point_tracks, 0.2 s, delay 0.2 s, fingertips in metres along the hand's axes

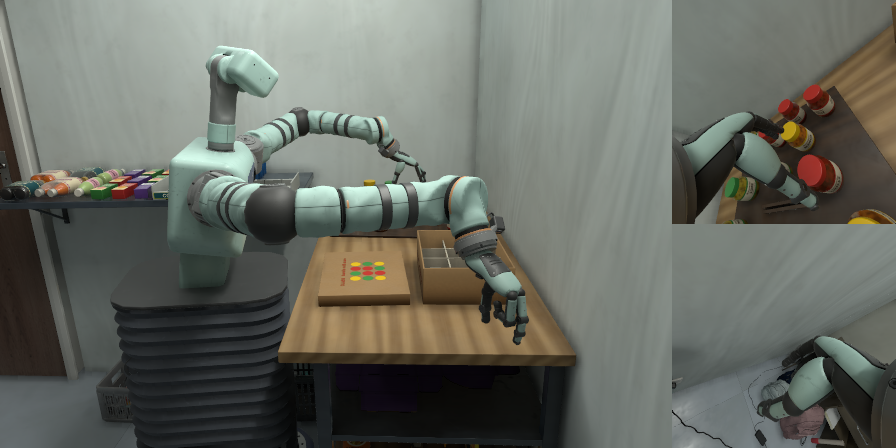R 250 155 801, 4 95 31, 40 27 -88, 38, tips 12 5 104, 13 73 105, 5 37 62. L 224 -120 1647, 4 95 31, -98 10 -18, 81, tips 13 10 103, 18 -89 104, 4 -90 105. Base. Camera 546, -4 -95 -31
0: (505.3, 251.7, 0.763)
1: (487.9, 317.4, 0.826)
2: (513.6, 334.4, 0.775)
3 thumb: (0.012, 0.005, 0.104)
4 index: (0.013, 0.073, 0.105)
5 middle: (0.005, 0.037, 0.062)
10: (406.9, 146.0, 1.610)
11: (391.4, 185.8, 1.639)
12: (422.3, 182.9, 1.656)
13 thumb: (0.013, 0.010, 0.103)
14 index: (0.018, -0.089, 0.104)
15 middle: (0.004, -0.090, 0.105)
base: (0.000, 0.000, 0.000)

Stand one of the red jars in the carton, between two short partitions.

0: (504.8, 250.3, 0.765)
1: (487.4, 316.0, 0.828)
2: (513.4, 333.0, 0.777)
10: (406.8, 146.1, 1.612)
11: (391.3, 185.8, 1.641)
12: (422.2, 183.0, 1.659)
14 index: (0.017, -0.089, 0.104)
15 middle: (0.004, -0.080, 0.105)
